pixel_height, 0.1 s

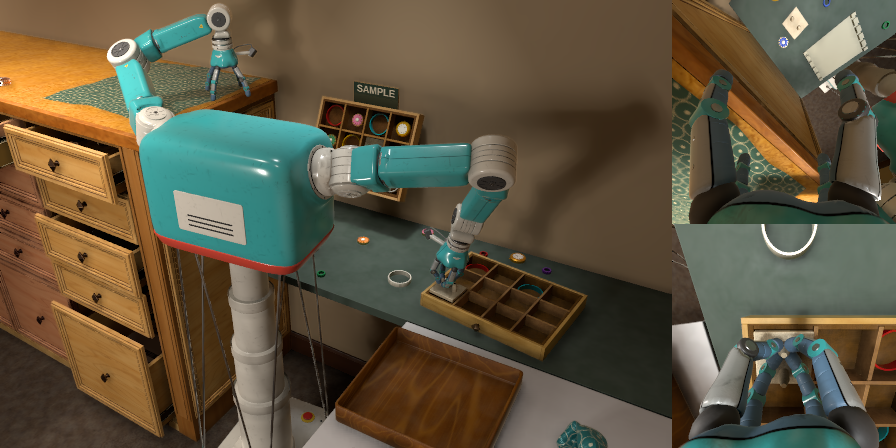R 272 951 1336, -19 97 15, 98 18 9, 7, tips 0 -10 123, 10 0 123, 0 11 123, -11 0 123. L -340 560 1795, 0 100 0, 90 0 -43, 126, tips 0 73 123, 73 0 123, 0 -73 123, -73 0 123. Base. Camera 1021, -1 50 87, 100 2 0

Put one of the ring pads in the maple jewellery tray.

R442281063500500500493t500516490i478500486m500477485r524500484 L226089461 B500500500
